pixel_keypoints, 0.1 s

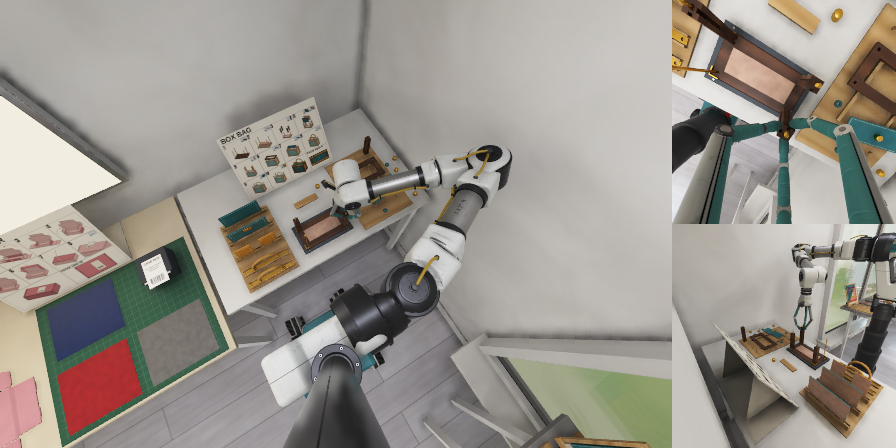R 35 -37 1111, 1 36 93, 86 -48 18, 16, tips 0 -11 200, 14 8 200, -14 8 200. Base. Camera 1154, 0 -36 -93

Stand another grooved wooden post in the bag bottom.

R509465505506487506510483503t500504499i490496496m510496497 B500500500
